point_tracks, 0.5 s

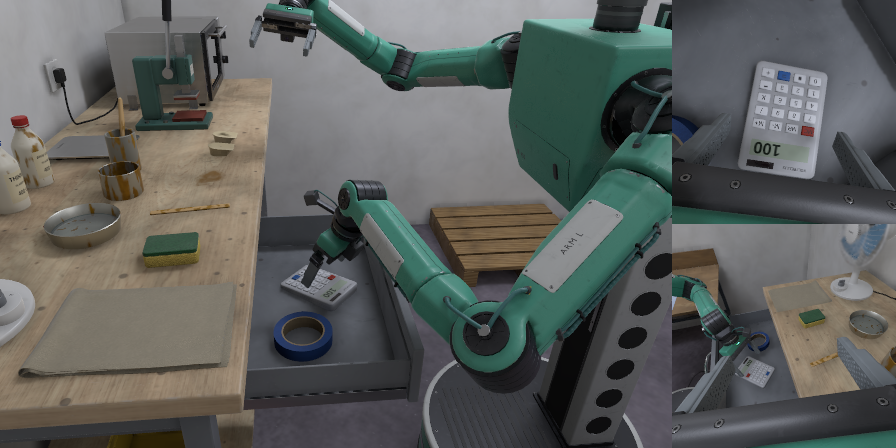R -126 -400 1098, -15 81 -57, -99 -17 2, 110. L -24 93 1046, -35 67 66, 58 -39 71, 110. Camera 658, 1 -87 -49
0: (289.4, 14.1, 1.167)
1: (307.2, 49.0, 1.097)
2: (250.0, 39.5, 1.099)
10: (344.3, 229.5, 0.967)
11: (341.2, 253.2, 1.092)
12: (304.7, 281.0, 1.000)

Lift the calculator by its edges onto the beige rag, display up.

0: (289.4, 14.0, 1.167)
1: (307.1, 49.1, 1.097)
2: (250.0, 39.5, 1.099)
10: (341.0, 239.5, 0.986)
11: (338.4, 261.8, 1.111)
12: (302.6, 289.8, 1.019)
